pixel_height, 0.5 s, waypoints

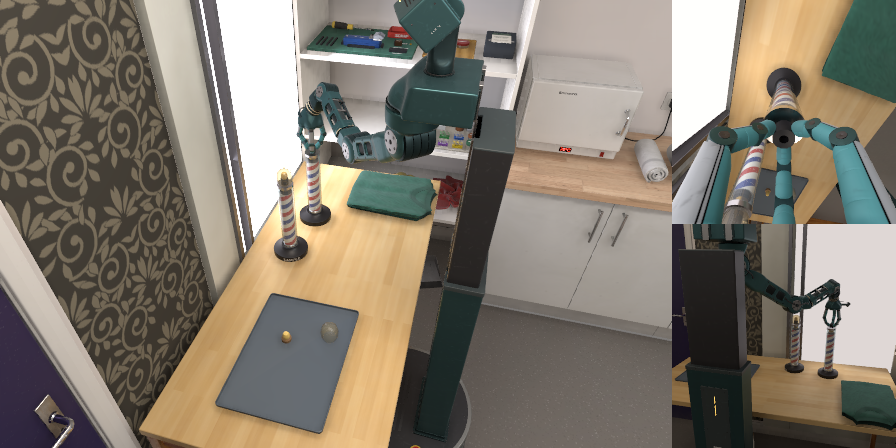R -100 934 1581, 0 100 0, 89 0 -46, 22, tips 0 -20 152, 17 10 151, -16 9 151. Base. Camera 1271, -1 64 77, 100 1 0

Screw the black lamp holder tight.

R311146337500522501503t500498500i501501500m498501501 B500500500
